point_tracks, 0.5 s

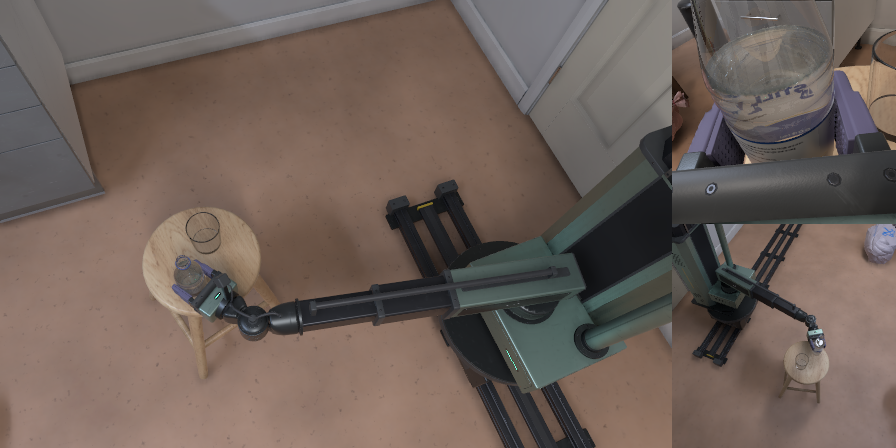R -334 123 1218, -83 -53 17, 55 -73 40, 61. Camera 1730, 10 -42 -90
0: (229.9, 306.8, 1.198)
1: (175.9, 291.2, 1.202)
2: (199.4, 263.6, 1.234)

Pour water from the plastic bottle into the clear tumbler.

0: (228.8, 303.1, 1.172)
1: (174.5, 286.2, 1.177)
2: (196.8, 260.2, 1.207)
